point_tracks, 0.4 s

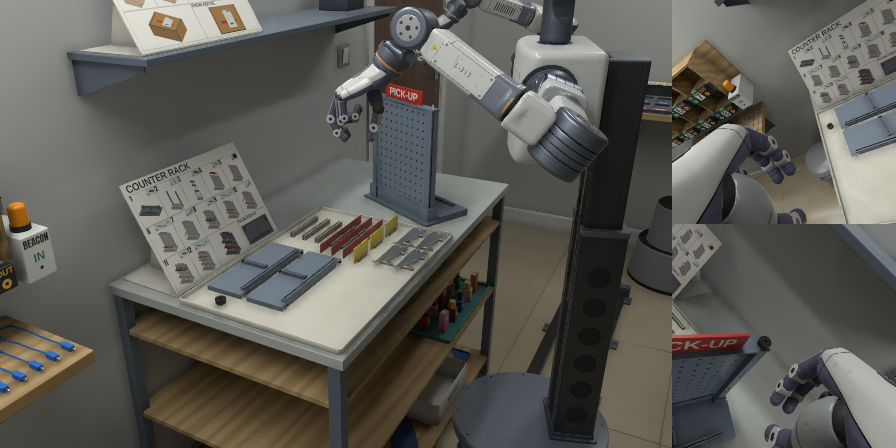R 289 -508 2001, 0 93 37, -98 -8 20, 17, tips 15 31 125, 24 63 125, 6 63 126, -10 40 66, -22 39 59. L 42 -171 1220, 2 92 40, 97 9 -24, 33, tips 15 -23 125, 24 -70 125, 6 -71 125, -10 -40 66, -21 -39 59. Base. Camera 791, -2 -92 -40
0: (430.4, 18.8, 1.957)
1: (434.1, 59.5, 1.998)
2: (422.1, 59.1, 2.005)
3: (0.015, 0.031, 0.125)
4: (0.024, 0.063, 0.125)
5: (0.006, 0.063, 0.126)
6: (-0.010, 0.040, 0.066)
7: (-0.022, 0.039, 0.059)
10: (356.7, 68.6, 1.171)
11: (370.6, 133.5, 1.213)
12: (343.5, 132.1, 1.226)
13: (0.015, -0.023, 0.125)
14: (0.024, -0.070, 0.125)
15: (0.006, -0.071, 0.125)
16: (-0.010, -0.040, 0.066)
17: (-0.021, -0.039, 0.059)
base: (0.000, 0.000, 0.000)

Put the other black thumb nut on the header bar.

0: (430.5, 18.8, 1.956)
1: (434.1, 59.4, 1.997)
2: (422.2, 59.0, 2.004)
3: (0.015, 0.030, 0.124)
4: (0.024, 0.062, 0.125)
6: (-0.010, 0.040, 0.065)
7: (-0.021, 0.039, 0.059)
10: (356.8, 68.9, 1.171)
11: (370.8, 133.9, 1.213)
12: (343.5, 132.4, 1.225)
14: (0.024, -0.070, 0.126)
15: (0.006, -0.070, 0.126)
17: (-0.021, -0.039, 0.060)
base: (0.039, 0.112, 0.238)
